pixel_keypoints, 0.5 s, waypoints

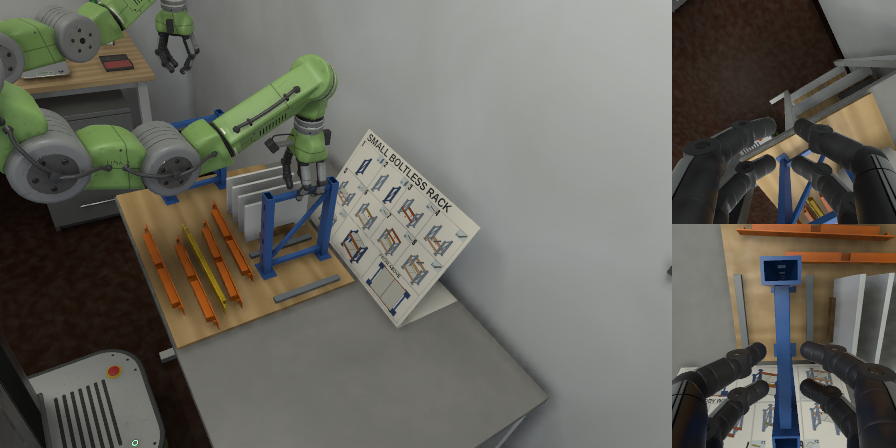R -75 -81 1030, -13 75 65, -51 -62 60, 28, tips 18 -22 147, 18 22 147, -18 22 147, -18 -22 147. L -430 -433 1280, -13 75 65, 99 11 6, 14, tips 18 15 147, 18 -15 147, -18 -14 147, -18 15 146. Base. Camera 872, 13 -74 -65

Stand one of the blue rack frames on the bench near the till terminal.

R470381508470461505459440509i500500500m500500500r500500500 L339196500350264500335262500t500500500i500500500m500500500r500500500 B500499500
